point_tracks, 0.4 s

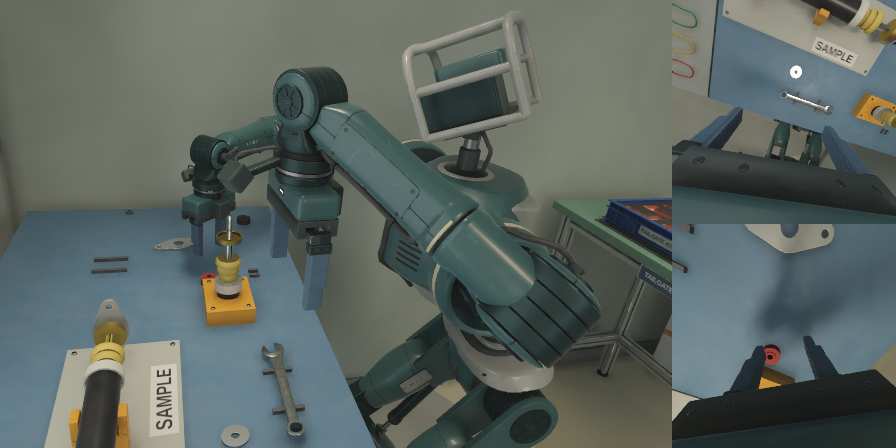R -274 45 1132, -11 90 42, 53 -30 79, 54. L -50 57 631, -11 90 42, -40 -43 81, 110. Base. Camera 603, 10 -90 -41
0: (208.5, 192.3, 1.082)
1: (195.5, 249.6, 1.103)
2: (220.2, 238.3, 1.161)
10: (302.1, 177.1, 0.581)
11: (277.0, 245.5, 0.684)
12: (312.9, 300.1, 0.578)
base: (0.000, 0.000, 0.000)

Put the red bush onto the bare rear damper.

0: (208.4, 194.8, 1.070)
1: (192.1, 250.8, 1.096)
2: (223.3, 243.0, 1.142)
10: (302.0, 177.3, 0.581)
11: (276.9, 245.6, 0.684)
12: (312.8, 300.3, 0.579)
